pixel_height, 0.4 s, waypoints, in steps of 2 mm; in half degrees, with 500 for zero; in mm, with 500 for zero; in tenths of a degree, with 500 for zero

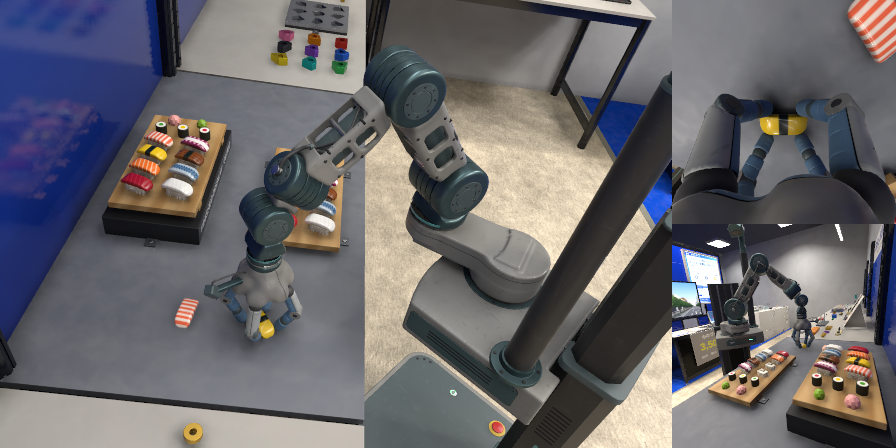R -33 842 643, 0 100 0, 17 0 99, 50, tips 0 -34 158, 35 0 158, 0 35 157, -35 0 158. Base. Camera 1660, 9 67 74, 99 -13 0

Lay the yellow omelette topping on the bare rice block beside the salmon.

R260316412501499500480t500507498i491500498m500493498r508500498 B500500500
